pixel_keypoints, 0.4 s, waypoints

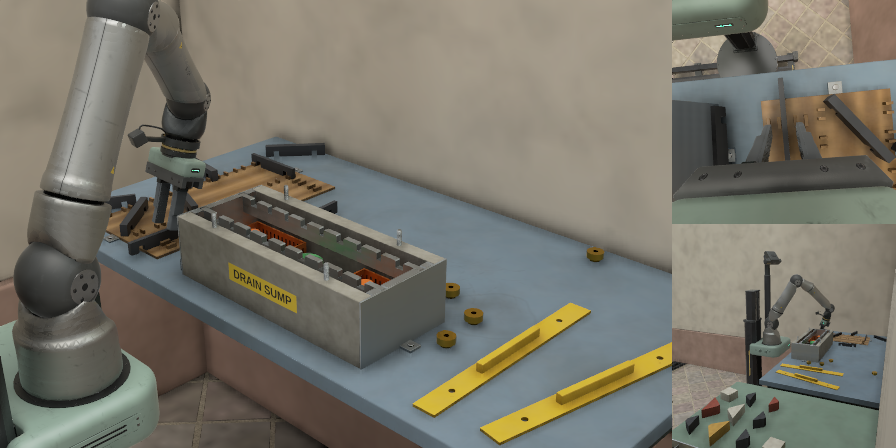R -305 -7 1783, -21 96 20, -69 -29 66, 34. Base. Camera 777, -2 -91 -42

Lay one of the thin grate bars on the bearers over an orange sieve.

R342413505340515505323502505
